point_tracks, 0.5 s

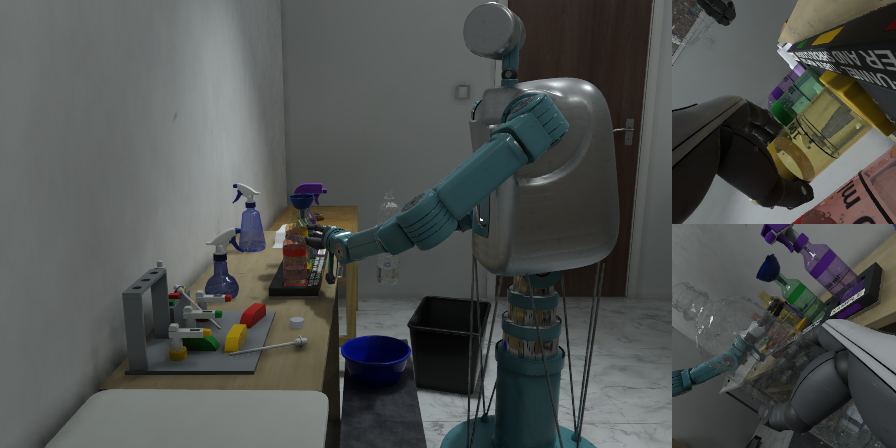R 162 36 1734, 21 13 -97, -98 9 -20, 39, tips 14 16 123, 21 75 125, 4 66 128. L -101 27 1545, -92 -12 38, -40 19 -90, 51, tips 15 -11 125, 21 -77 125, 4 -78 125. Base. Camera 1225, -2 -98 -21
0: (378.6, 229.3, 1.850)
1: (399.7, 234.3, 1.740)
2: (380.4, 236.1, 1.728)
3: (0.014, 0.016, 0.123)
4: (0.021, 0.075, 0.125)
5: (0.004, 0.066, 0.128)
10: (338.5, 239.3, 1.499)
11: (290.1, 236.1, 1.513)
12: (302.5, 230.4, 1.577)
13: (0.015, -0.011, 0.125)
14: (0.021, -0.077, 0.125)
15: (0.004, -0.078, 0.125)
base: (0.000, 0.000, 0.000)

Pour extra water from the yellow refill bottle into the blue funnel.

0: (378.6, 229.1, 1.850)
1: (397.4, 234.4, 1.738)
2: (382.8, 235.8, 1.729)
3: (0.015, 0.040, 0.119)
4: (0.020, 0.066, 0.124)
5: (0.005, 0.047, 0.121)
10: (339.8, 242.5, 1.498)
11: (292.7, 237.6, 1.518)
12: (302.5, 232.8, 1.568)
13: (0.016, -0.027, 0.123)
14: (0.021, -0.068, 0.124)
15: (0.004, -0.072, 0.124)
